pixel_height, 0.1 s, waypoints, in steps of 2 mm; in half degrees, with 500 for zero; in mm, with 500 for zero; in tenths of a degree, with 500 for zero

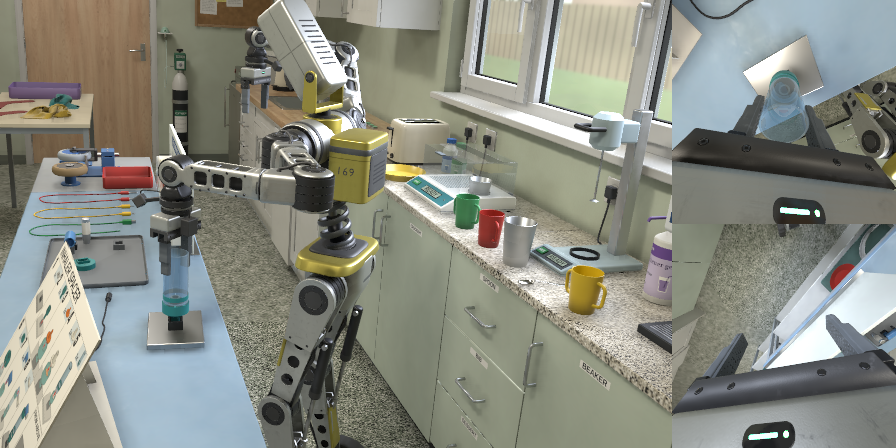R -229 345 2182, 0 100 0, -37 0 -93, 110. L -310 573 1412, -2 100 -1, 46 2 89, 53. Base. Camera 1595, 2 31 95, 100 -6 0

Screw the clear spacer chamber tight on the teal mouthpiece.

R254106625 L175264511500558499495 B500500500
